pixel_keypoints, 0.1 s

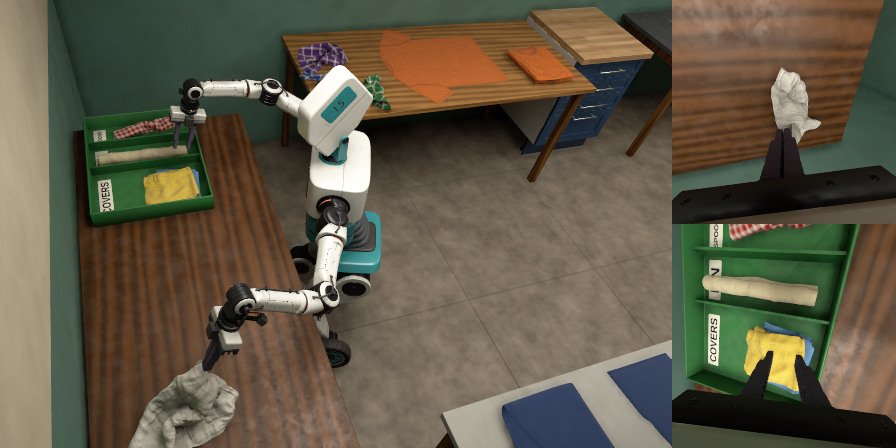R -613 -312 2103, -34 70 62, 87 -1 49, 40. L -352 386 1455, -44 77 47, 40 63 -66, 2. Base. Camera 1606, 12 -66 -74

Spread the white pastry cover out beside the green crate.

R351344500 L385647488371696488370691484 B500500500
